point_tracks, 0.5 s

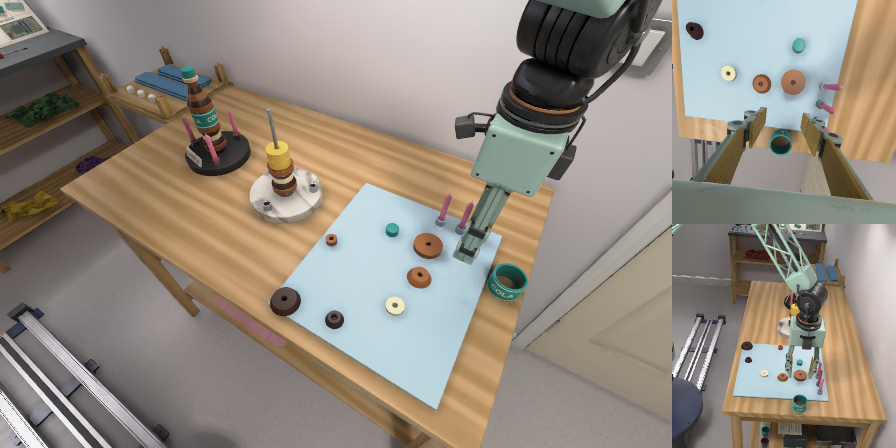R 244 20 570, 2 64 77, 53 -65 54, 70. Camera 567, -3 -64 -76
0: (498.0, 184.6, 0.478)
1: (464.6, 252.1, 0.546)
2: (480.1, 217.8, 0.594)

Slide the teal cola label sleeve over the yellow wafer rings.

0: (555.0, 213.1, 0.462)
1: (514.5, 279.3, 0.530)
2: (526.5, 241.7, 0.578)
